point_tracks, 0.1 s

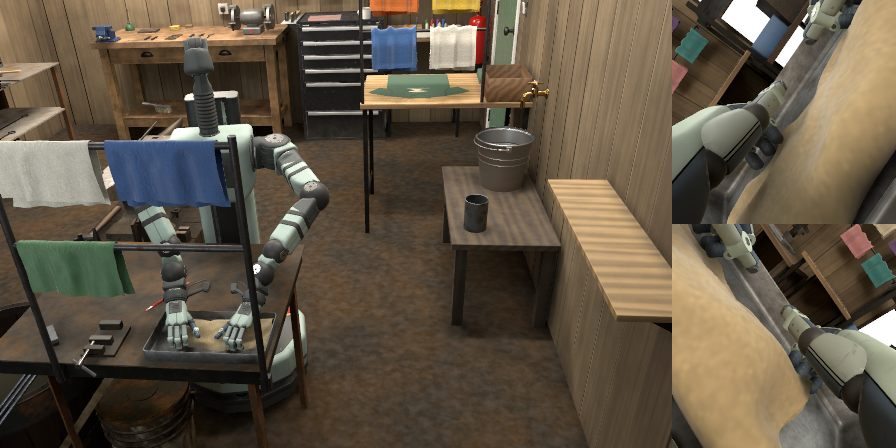R -404 322 1557, 10 98 18, 16 16 -97, 0, tips 54 80 67, 20 67 88, 4 71 93, -11 66 89. L -258 324 1545, -6 98 19, 33 -16 93, 0, tips 54 -80 67, 20 -68 88, 4 -71 93, -11 -66 89. Base. Camera 1724, -4 -88 -47
0: (177.2, 300.6, 1.535)
1: (184.2, 342.1, 1.567)
2: (183.5, 344.8, 1.547)
3: (0.054, 0.080, 0.067)
4: (0.020, 0.067, 0.088)
5: (0.004, 0.071, 0.093)
6: (-0.011, 0.066, 0.089)
10: (239.0, 301.9, 1.523)
11: (239.7, 343.8, 1.554)
12: (236.0, 346.5, 1.536)
13: (0.054, -0.080, 0.067)
14: (0.020, -0.068, 0.088)
15: (0.004, -0.071, 0.093)
16: (-0.011, -0.066, 0.089)
base: (0.000, 0.000, 0.000)

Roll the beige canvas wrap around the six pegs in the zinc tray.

0: (178.1, 300.7, 1.542)
1: (185.0, 342.1, 1.573)
2: (184.3, 344.8, 1.553)
3: (0.054, 0.080, 0.066)
4: (0.020, 0.068, 0.089)
6: (-0.011, 0.066, 0.088)
10: (239.8, 301.2, 1.530)
11: (240.4, 342.9, 1.562)
12: (236.8, 345.6, 1.543)
13: (0.054, -0.081, 0.067)
